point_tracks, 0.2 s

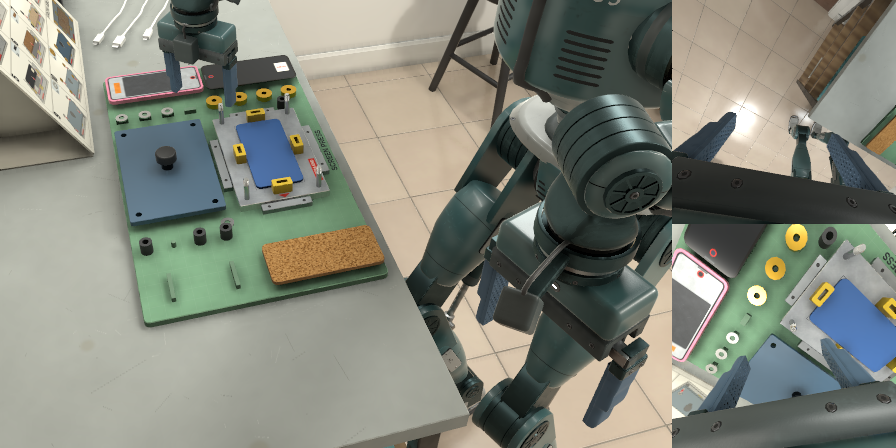R -211 -212 1277, -3 71 70, 93 28 -25, 86. L 166 107 648, -3 72 70, -58 -58 57, 110. Base. Camera 842, 3 -72 -70
0: (195.0, 22.3, 1.193)
1: (172.8, 81.5, 1.290)
2: (232.0, 97.4, 1.264)
10: (577.0, 253.3, 0.564)
11: (485.0, 304.4, 0.685)
12: (602.7, 413.8, 0.611)
base: (0.000, 0.000, 0.000)

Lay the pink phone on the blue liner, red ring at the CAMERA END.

0: (170.2, 9.6, 1.217)
1: (154.4, 64.7, 1.322)
2: (202.5, 88.2, 1.280)
10: (576.8, 253.5, 0.564)
11: (485.0, 304.5, 0.685)
12: (602.6, 413.9, 0.611)
